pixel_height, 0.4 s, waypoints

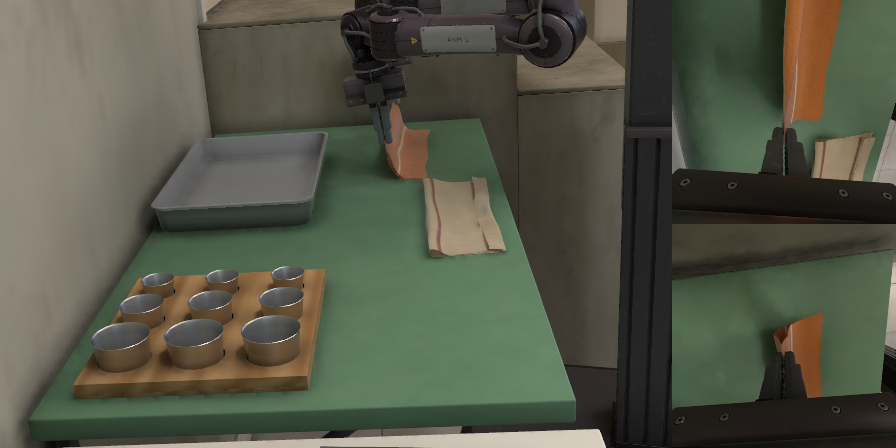R 88 473 1965, 14 99 -2, 98 -14 -11, 2. L 55 473 1666, 13 99 -2, 98 -13 -12, 2. Base. Camera 556, -3 36 93, 100 8 0

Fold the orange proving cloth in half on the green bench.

R384107065499500496498 L374146066499500496503 B500500500
